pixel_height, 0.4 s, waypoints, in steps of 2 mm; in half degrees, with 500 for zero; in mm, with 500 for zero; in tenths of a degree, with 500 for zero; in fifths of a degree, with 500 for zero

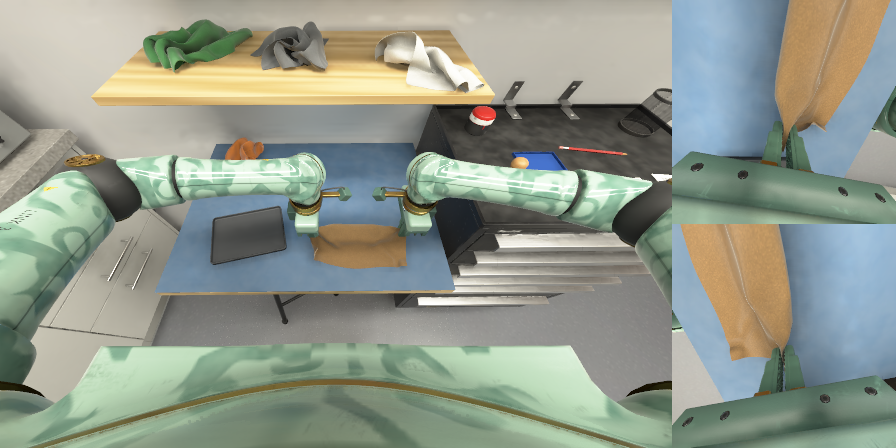R 177 514 300, 0 100 2, -1 -2 100, 5. L -63 514 299, 0 100 2, 0 2 -100, 7. Base. Head 0 58. Camera 1381, 0 85 53, 100 0 0

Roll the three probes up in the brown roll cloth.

R403227441504500500502 L311227442505500500499 B500500500
